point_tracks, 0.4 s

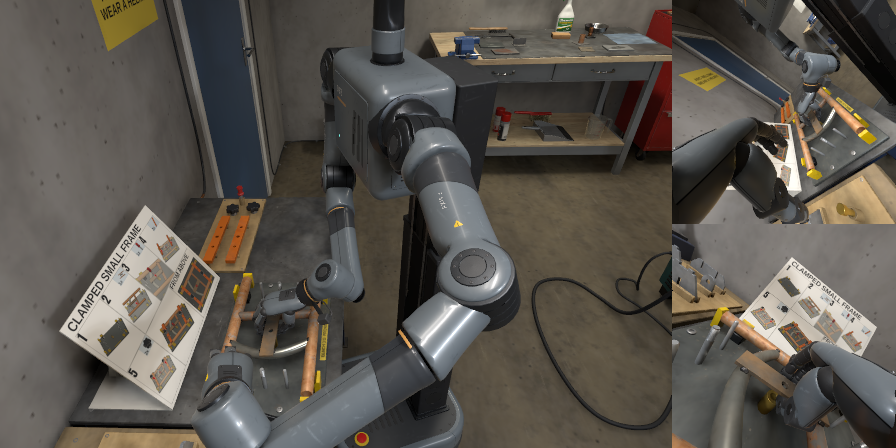R -156 263 1097, -24 79 56, -97 -22 -11, 10, tips 16 39 119, 25 67 124, 6 63 123, -14 67 120. L -170 284 743, -26 66 71, 10 75 -66, 80, tips 17 1 124, 28 -95 125, 6 -95 125, -17 -95 121. Base. Camera 912, -3 -80 -60
0: (279.5, 296.2, 1.030)
1: (276.9, 332.0, 1.098)
2: (264.9, 329.6, 1.095)
3: (0.016, 0.039, 0.119)
4: (0.025, 0.067, 0.124)
5: (0.006, 0.063, 0.123)
6: (-0.014, 0.067, 0.120)
10: (240.0, 362.9, 0.658)
11: (230.4, 426.3, 0.710)
12: (233.5, 365.9, 0.776)
13: (0.017, 0.001, 0.124)
14: (0.028, -0.095, 0.125)
15: (0.006, -0.095, 0.125)
16: (-0.017, -0.095, 0.121)
base: (0.000, 0.000, 0.000)

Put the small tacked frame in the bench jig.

0: (279.5, 298.1, 1.033)
1: (289.6, 335.6, 1.106)
2: (252.7, 328.5, 1.096)
3: (0.019, -0.007, 0.122)
4: (0.026, 0.081, 0.125)
5: (0.006, 0.082, 0.124)
6: (-0.016, 0.082, 0.121)
10: (239.3, 363.5, 0.657)
11: (229.8, 426.8, 0.710)
12: (232.9, 366.4, 0.775)
13: (0.017, 0.001, 0.123)
